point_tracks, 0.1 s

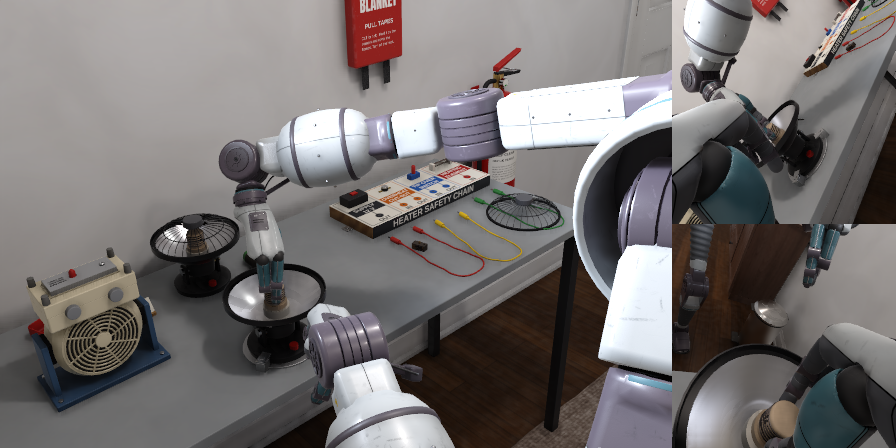R -122 127 1345, 6 88 48, 17 46 -87, 20, tips 21 29 153, 23 84 155, 9 54 92. L -29 226 1080, -26 68 68, 5 71 -70, 46, tips 22 -12 153, 21 -103 155, 9 -54 93. Base. Camera 1632, -6 -88 -47
0: (265.8, 234.5, 1.288)
1: (271.7, 282.2, 1.363)
2: (273.6, 293.3, 1.328)
3: (0.021, 0.029, 0.153)
4: (0.023, 0.084, 0.155)
5: (0.009, 0.054, 0.092)
10: (336.7, 322.3, 0.999)
11: (317.3, 385.5, 1.057)
12: (315.8, 349.3, 1.104)
13: (0.022, -0.012, 0.153)
14: (0.021, -0.103, 0.155)
15: (0.009, -0.054, 0.093)
base: (0.000, 0.000, 0.000)

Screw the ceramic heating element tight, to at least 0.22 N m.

0: (267.0, 233.0, 1.291)
1: (275.1, 283.7, 1.356)
2: (271.3, 289.9, 1.337)
3: (0.023, 0.048, 0.149)
4: (0.025, 0.068, 0.151)
5: (0.009, 0.053, 0.089)
10: (337.2, 322.0, 1.000)
11: (317.8, 385.3, 1.058)
12: (316.2, 349.1, 1.104)
14: (0.021, -0.103, 0.154)
